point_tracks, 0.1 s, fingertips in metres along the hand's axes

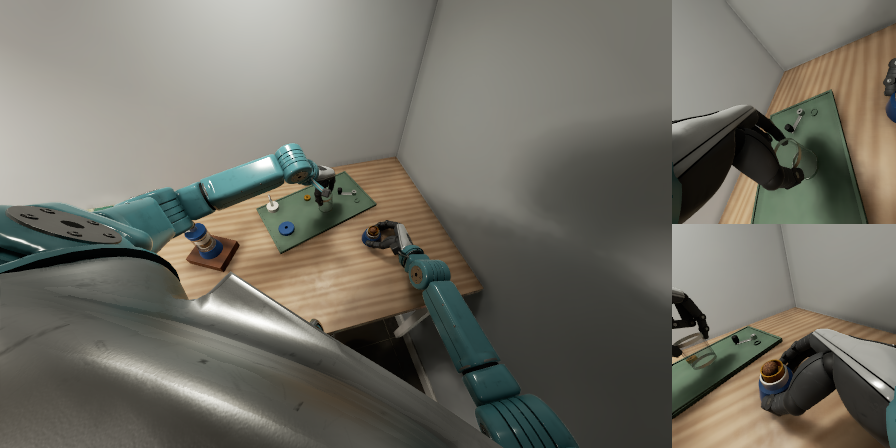R 120 33 696, -71 1 71, 51 -70 51, 49, tips 15 13 125, 22 74 126, 4 78 125. L -34 -88 711, 0 59 81, -47 71 -52, 26, tips 15 -18 124, 16 -74 125, 6 -43 63. Base. Head 30 54. Camera 606, 0 -59 -81
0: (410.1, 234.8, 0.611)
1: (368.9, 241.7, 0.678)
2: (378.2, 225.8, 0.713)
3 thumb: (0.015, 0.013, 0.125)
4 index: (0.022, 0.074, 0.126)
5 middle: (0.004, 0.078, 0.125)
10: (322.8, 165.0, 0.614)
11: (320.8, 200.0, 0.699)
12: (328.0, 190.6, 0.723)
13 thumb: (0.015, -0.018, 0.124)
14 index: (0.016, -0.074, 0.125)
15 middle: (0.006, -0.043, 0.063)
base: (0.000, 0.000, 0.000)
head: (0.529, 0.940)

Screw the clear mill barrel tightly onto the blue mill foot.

0: (410.1, 235.0, 0.611)
1: (370.0, 240.1, 0.682)
2: (377.2, 227.6, 0.709)
3 thumb: (0.016, 0.043, 0.118)
4 index: (0.021, 0.053, 0.120)
5 middle: (0.004, 0.069, 0.123)
10: (332.7, 164.9, 0.590)
11: (331.6, 199.8, 0.678)
12: (334.6, 192.6, 0.696)
13 thumb: (0.016, -0.034, 0.121)
14 index: (0.017, -0.059, 0.122)
15 middle: (0.006, -0.044, 0.063)
head: (0.528, 0.940)
